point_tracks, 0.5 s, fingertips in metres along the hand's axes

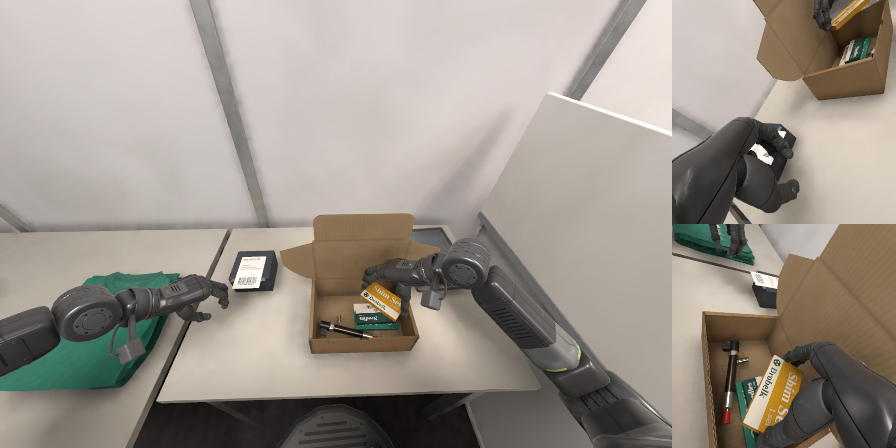R 120 182 552, -12 79 60, -76 -46 45, 96, tips 15 -7 124, 24 103 125, 7 103 125, -10 43 56, -22 42 51. L -296 207 545, 12 64 76, -67 62 -42, 26, tips 15 -26 124, 24 -67 125, 6 -67 125, -10 -40 66, -22 -39 59. Base. Camera 644, 0 -74 -68
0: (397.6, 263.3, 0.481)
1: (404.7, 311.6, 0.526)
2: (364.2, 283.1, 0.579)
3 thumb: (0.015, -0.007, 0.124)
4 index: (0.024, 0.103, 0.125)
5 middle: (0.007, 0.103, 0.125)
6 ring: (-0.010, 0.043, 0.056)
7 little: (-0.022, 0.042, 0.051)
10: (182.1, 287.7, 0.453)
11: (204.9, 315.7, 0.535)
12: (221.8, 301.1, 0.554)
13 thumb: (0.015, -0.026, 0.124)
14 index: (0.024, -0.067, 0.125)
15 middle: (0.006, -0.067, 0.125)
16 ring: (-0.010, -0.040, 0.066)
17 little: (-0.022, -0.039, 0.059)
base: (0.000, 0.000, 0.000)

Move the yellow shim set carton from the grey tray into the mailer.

0: (394.4, 269.3, 0.500)
1: (398.9, 313.5, 0.549)
2: (365.0, 289.2, 0.595)
3 thumb: (0.016, 0.007, 0.127)
4 index: (0.023, 0.096, 0.127)
5 middle: (0.007, 0.097, 0.126)
6 ring: (-0.011, 0.043, 0.055)
7 little: (-0.022, 0.042, 0.050)
10: (182.1, 287.7, 0.453)
11: (204.9, 315.8, 0.535)
12: (221.9, 301.0, 0.554)
13 thumb: (0.015, -0.027, 0.124)
16 ring: (-0.010, -0.041, 0.066)
17 little: (-0.021, -0.039, 0.059)
